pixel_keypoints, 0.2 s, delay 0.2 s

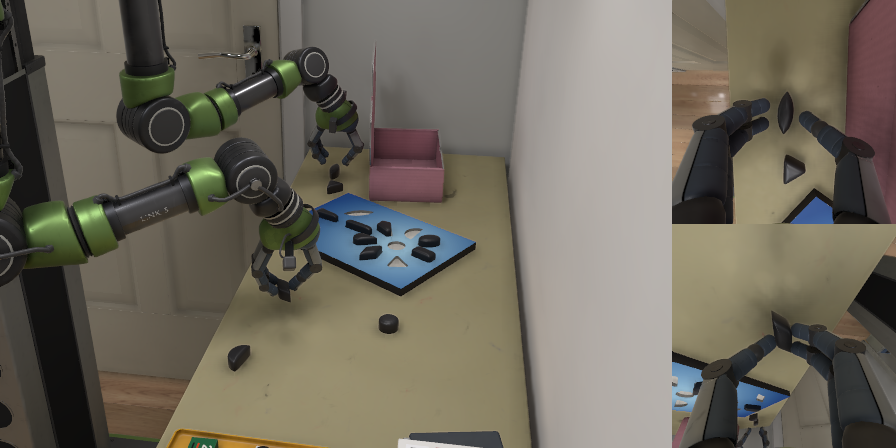R -84 93 1218, -13 74 66, -98 0 -18, 15, tips 0 -17 145, 12 16 146, -12 14 147. L -3 -147 1692, -4 69 72, 97 20 -13, 32, tips 0 26 146, 12 -24 146, -12 -24 146. Base. Camera 1487, 0 -89 -46

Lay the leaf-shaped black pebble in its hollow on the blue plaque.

R461435557465515555454515560t500506498i500496499m500494498 L500335500510402500485396500t500500501i500500500m500500500 B500500500
